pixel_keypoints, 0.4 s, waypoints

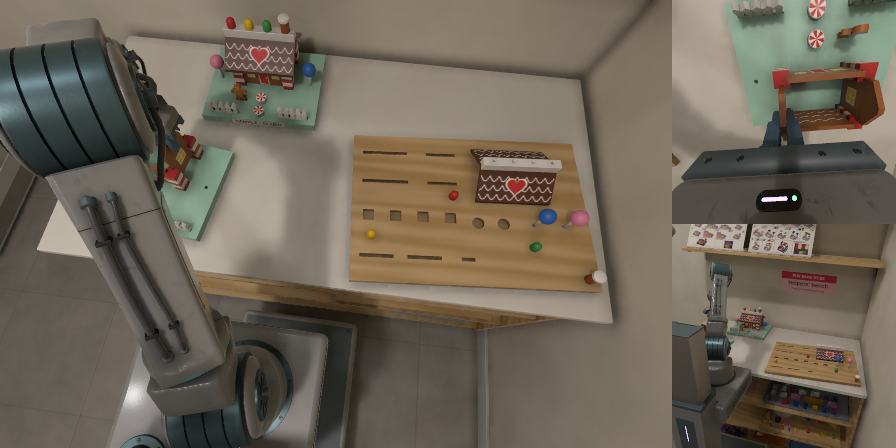R -362 -174 768, 0 34 94, -97 -24 9, 7. Base. Camera 797, 0 -34 -94

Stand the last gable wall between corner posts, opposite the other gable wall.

R314340535344391531335388530 B500500500
